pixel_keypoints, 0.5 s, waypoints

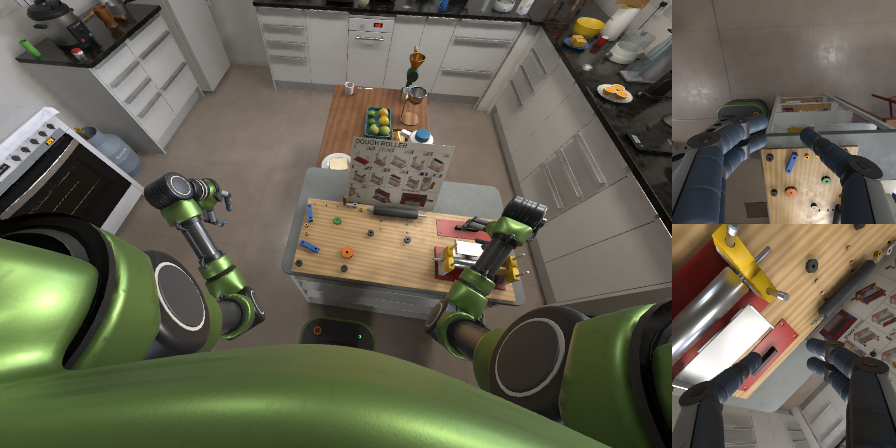R 493 35 803, -16 5 99, -67 -74 -8, 49, tips 0 -33 146, 12 32 146, -12 32 146. L -382 -33 769, 0 47 88, 27 -85 45, 35, tips 0 26 145, 12 -26 146, -12 -26 146. Base. Head 8 62. Camera 1825, 0 -47 -88

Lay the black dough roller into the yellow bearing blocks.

R597481646583493625581472630t500500500i500500500m500500500 L371454500393472503384496497t500500500i500500500m500500500 B500500500
